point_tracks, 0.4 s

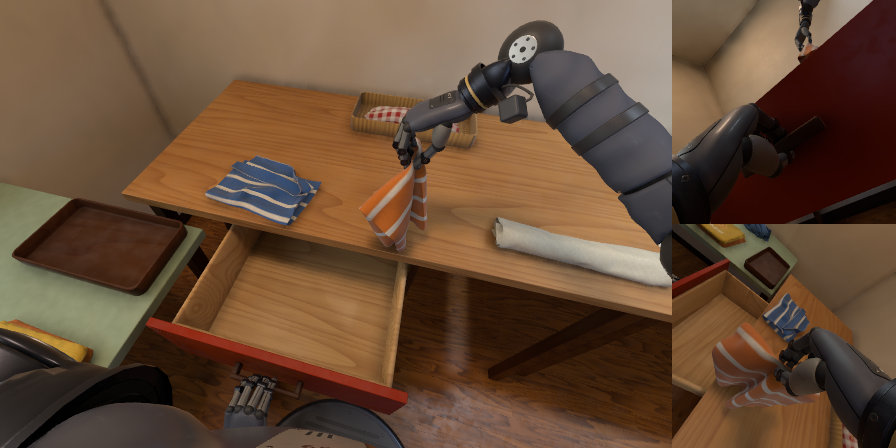R 149 -115 545, -1 62 79, -97 -20 15, 0, tips 18 44 122, 22 60 125, 4 59 125, -12 55 122, -27 56 109. L -141 348 629, 22 -44 87, -11 87 47, 3, tips 15 -34 123, 20 -54 125, 6 -49 124, -13 -56 121, -28 -61 109. Base. Head 15 52. Camera 1407, 0 -61 -79
0: (432.1, 101.0, 0.450)
1: (419.9, 162.5, 0.543)
2: (409.2, 160.7, 0.546)
3: (0.018, 0.044, 0.122)
4: (0.022, 0.060, 0.125)
5: (0.004, 0.059, 0.125)
6: (-0.012, 0.055, 0.122)
7: (-0.027, 0.056, 0.109)
10: (242.5, 445.0, 0.525)
11: (269.8, 386.8, 0.634)
12: (269.9, 380.4, 0.624)
13: (0.015, -0.034, 0.123)
14: (0.020, -0.054, 0.125)
15: (0.006, -0.049, 0.124)
16: (-0.013, -0.056, 0.121)
17: (-0.028, -0.061, 0.109)
base: (0.000, 0.000, 0.000)
head: (0.261, 0.907)

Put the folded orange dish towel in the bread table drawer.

0: (432.6, 100.9, 0.448)
1: (420.3, 162.7, 0.541)
2: (409.5, 160.8, 0.544)
3: (0.019, 0.063, 0.112)
4: (0.021, 0.045, 0.119)
5: (0.004, 0.052, 0.122)
6: (-0.012, 0.055, 0.121)
7: (-0.027, 0.057, 0.109)
10: (239.0, 457.5, 0.512)
11: (268.0, 395.6, 0.621)
12: (267.9, 390.0, 0.612)
13: (0.021, -0.073, 0.102)
14: (0.019, -0.031, 0.113)
15: (0.005, -0.042, 0.119)
16: (-0.012, -0.051, 0.119)
17: (-0.027, -0.056, 0.108)
